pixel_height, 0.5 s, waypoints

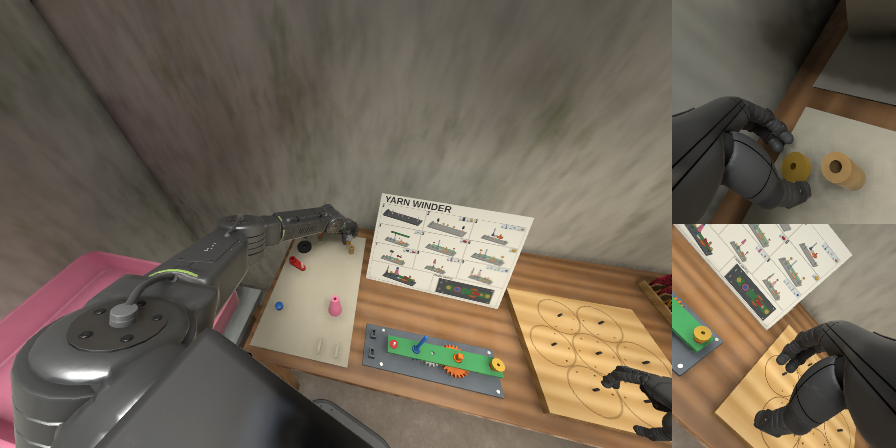R 493 488 43, 0 100 0, 8 0 100, 48, tips 13 9 105, 20 70 105, 6 70 105, -9 34 55, -18 33 50. L 50 667 567, 0 100 -1, -63 0 -77, 39, tips 13 -13 104, 20 -65 105, 5 -65 106, -8 -34 55, -18 -33 50. Base. Camera 699, 0 72 70, 100 0 0

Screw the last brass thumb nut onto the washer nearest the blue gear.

R627405211500500500500t500500500i500499500m500499500r500500500l500500500 L348239023501498500492t500495500i500505500m500506500r500500499l500500500 B500500500
